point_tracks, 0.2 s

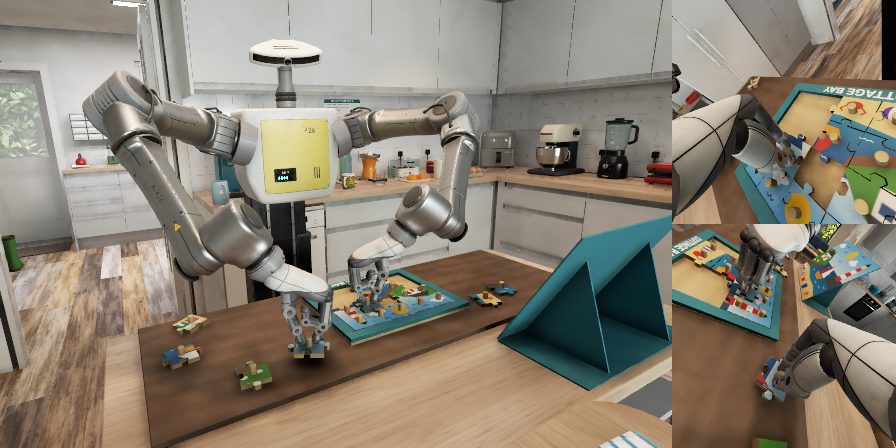R -47 196 698, 3 97 24, 98 -7 16, 0, tips 17 38 135, 17 62 136, 7 47 73, -10 45 65. L 68 157 865, -1 97 25, 100 2 -3, 0, tips 16 -37 135, 17 -61 136, 7 -47 73, -11 -45 65. Base. Camera 412, -3 -97 -24
0: (305.0, 270.7, 0.669)
1: (302.3, 335.7, 0.696)
2: (313.6, 334.4, 0.699)
3: (0.017, 0.038, 0.135)
4: (0.017, 0.062, 0.136)
5: (0.007, 0.047, 0.073)
6: (-0.010, 0.045, 0.065)
10: (367.8, 242.3, 0.836)
11: (370.9, 295.2, 0.865)
12: (361.5, 295.0, 0.866)
13: (0.016, -0.037, 0.135)
14: (0.017, -0.061, 0.136)
15: (0.007, -0.047, 0.073)
16: (-0.011, -0.045, 0.065)
base: (0.000, 0.000, 0.000)

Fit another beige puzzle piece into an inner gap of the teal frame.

0: (304.6, 270.6, 0.669)
1: (301.8, 335.6, 0.696)
2: (313.4, 334.3, 0.700)
3: (0.017, 0.046, 0.133)
4: (0.018, 0.055, 0.134)
10: (367.4, 242.7, 0.836)
11: (370.4, 295.6, 0.866)
12: (361.2, 295.4, 0.866)
13: (0.016, -0.043, 0.134)
14: (0.018, -0.055, 0.134)
15: (0.007, -0.047, 0.072)
